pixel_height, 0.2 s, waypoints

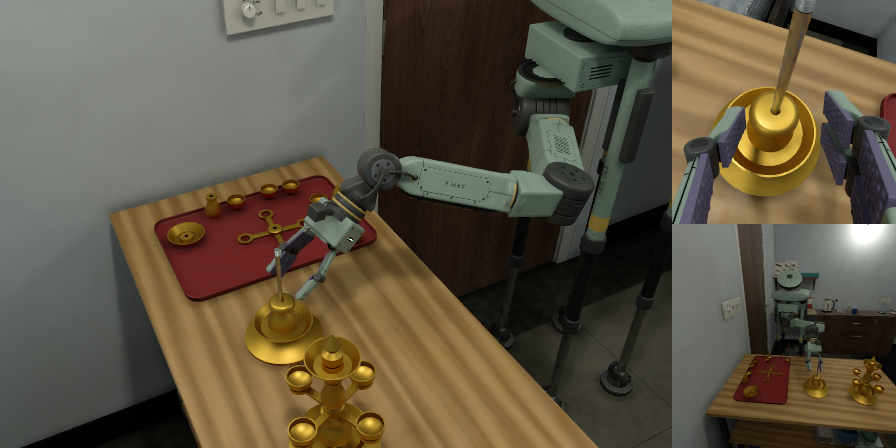R -90 790 887, -63 66 -41, -65 -16 75, 59. Base. Camera 915, -1 60 80, 100 2 0

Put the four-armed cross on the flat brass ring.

R301256134502514498487 B500500500
